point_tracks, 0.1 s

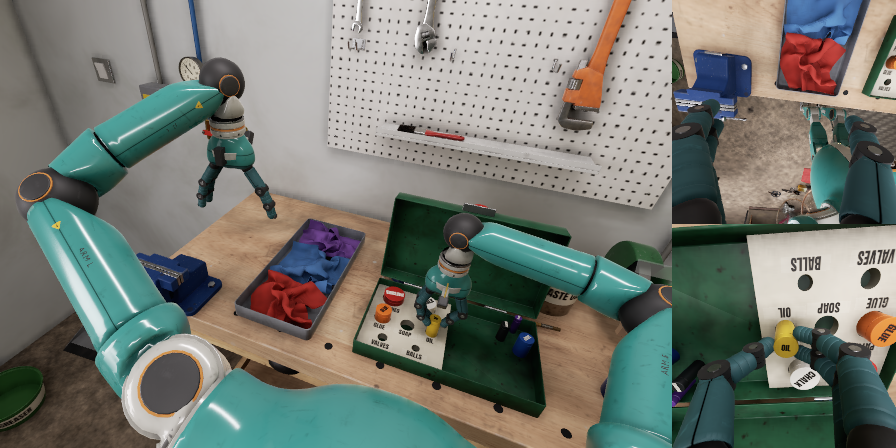R 224 211 784, -6 83 55, -93 -24 27, 17, tips 0 -17 145, 12 17 146, -12 17 146. L -198 -39 709, -5 83 55, 96 20 -21, 126, tips 0 75 145, 12 -74 147, -12 -74 147. Base. Camera 665, 5 -83 -55
0: (448.2, 277.6, 0.718)
1: (444.1, 320.7, 0.779)
2: (427.2, 315.3, 0.789)
3: (0.000, -0.017, 0.145)
4: (0.012, 0.017, 0.146)
5: (-0.012, 0.017, 0.146)
10: (229.4, 146.9, 0.643)
11: (269.7, 210.6, 0.693)
12: (204.5, 197.1, 0.725)
13: (0.000, 0.075, 0.145)
14: (0.012, -0.074, 0.147)
15: (-0.012, -0.074, 0.147)
base: (0.000, 0.000, 0.000)

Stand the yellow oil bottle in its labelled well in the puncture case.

0: (447.7, 279.4, 0.721)
1: (440.3, 321.2, 0.784)
2: (430.0, 317.9, 0.790)
3: (0.000, -0.011, 0.143)
4: (0.012, 0.013, 0.145)
5: (-0.012, 0.011, 0.145)
